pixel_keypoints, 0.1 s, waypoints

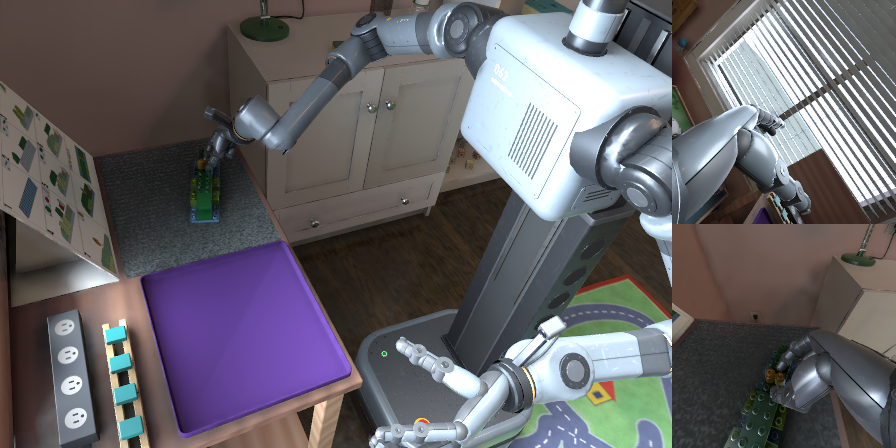R -304 -150 1248, -54 74 41, -17 -57 80, 11, tips 18 27 123, 25 67 124, 6 44 69, -13 41 60. L 71 195 605, -95 -28 11, 28 -71 65, 96, tips 17 13 122, 29 -106 123, 6 -107 125, -18 -107 121. Base. Camera 849, 10 -71 -70

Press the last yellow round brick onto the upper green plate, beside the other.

R397343499374409495374398500t499493501i501505501m500500505r500500505 L661798499570684501548819500 B500500500
